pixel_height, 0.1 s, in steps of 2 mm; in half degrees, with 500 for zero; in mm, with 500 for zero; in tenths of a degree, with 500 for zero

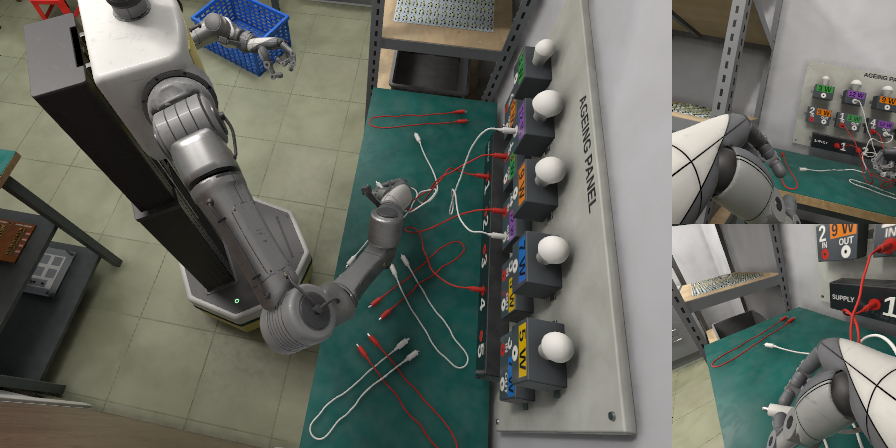R 103 989 604, -38 71 59, 85 3 52, 1, tips 18 38 122, 19 62 124, 7 48 68, -11 46 60. L -173 929 981, 48 52 -71, -86 42 -27, 11, tips 17 -32 122, 18 -70 124, 7 -47 80, -11 -44 71. Base. Camera 1868, -2 90 45, 100 2 0

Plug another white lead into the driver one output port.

R383182449504515506499t501511496i502489495m500499500r500499500 L286072470500500500501t500500500i500500499m500500500r500500500 B500500500
